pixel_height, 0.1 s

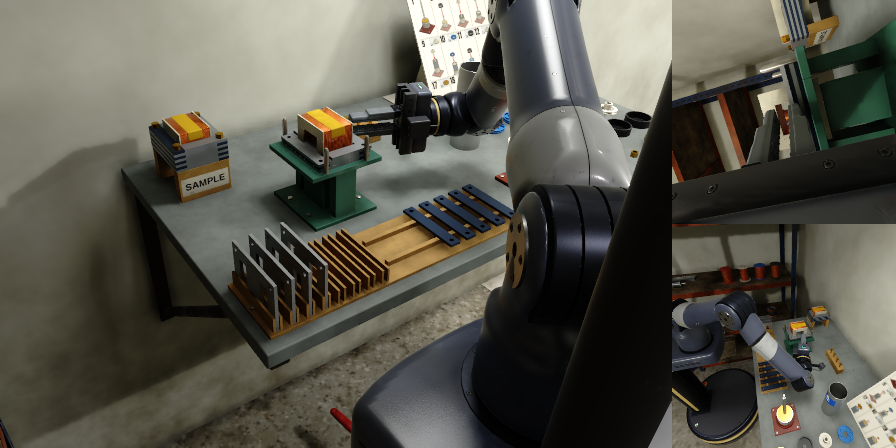R 40 445 921, -97 -1 -26, -1 100 0, 13. Base. Camera 566, 1 58 82, 100 -1 0

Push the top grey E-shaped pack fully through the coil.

R352124121500500500500 B500500500
